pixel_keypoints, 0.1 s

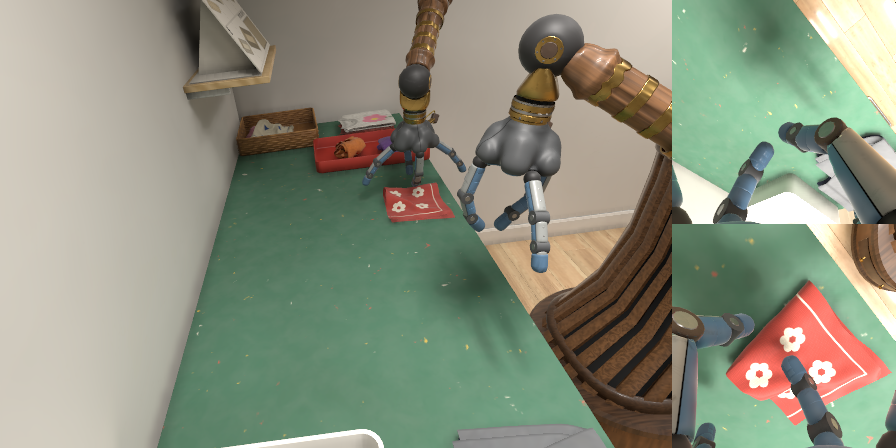R 224 -129 1281, 9 80 59, 10 58 -81, 45, tips 0 -55 179, 139 0 161, 0 10 179, -138 0 161. L 275 -4 762, -8 85 51, 99 2 12, 16, tips 0 6 176, 139 0 161, 0 -30 179, -140 0 160. Base. Camera 644, -10 -84 -52

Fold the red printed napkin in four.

R577377502574424504579443499i501500499m500500500r499500499 L679398500668496500650495501t500500500i501500499m500500500r501500500 B500500500
